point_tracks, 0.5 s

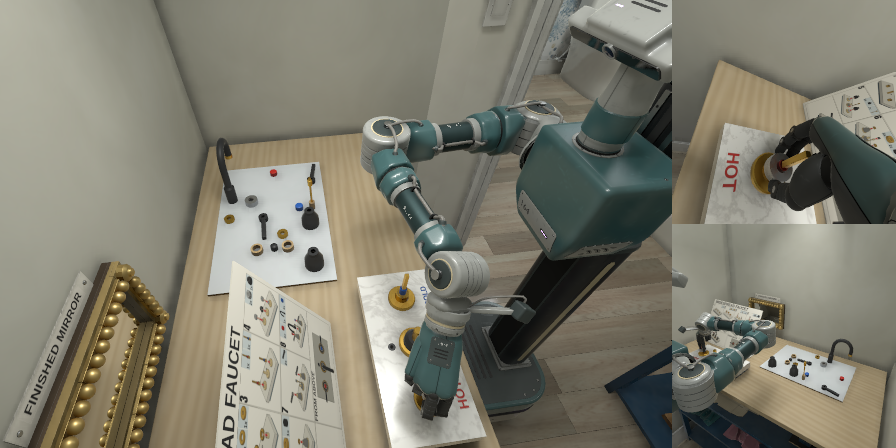R 166 285 588, 1 69 72, -31 69 -65, 30, tips 15 25 124, 24 70 125, 6 69 126, -10 43 56, -22 42 51. Base. Camera 717, -2 -67 -74
0: (448.1, 362.5, 0.501)
1: (434.2, 376.1, 0.604)
2: (430.6, 405.5, 0.571)
3: (0.015, 0.025, 0.124)
4: (0.024, 0.070, 0.125)
5: (0.006, 0.069, 0.126)
6: (-0.010, 0.043, 0.056)
7: (-0.022, 0.042, 0.051)
base: (0.000, 0.000, 0.000)

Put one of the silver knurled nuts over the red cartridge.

0: (448.3, 363.2, 0.500)
1: (441.0, 388.3, 0.590)
2: (422.2, 394.1, 0.584)
3: (0.016, 0.036, 0.122)
4: (0.023, 0.064, 0.124)
5: (0.006, 0.063, 0.124)
7: (-0.021, 0.041, 0.052)
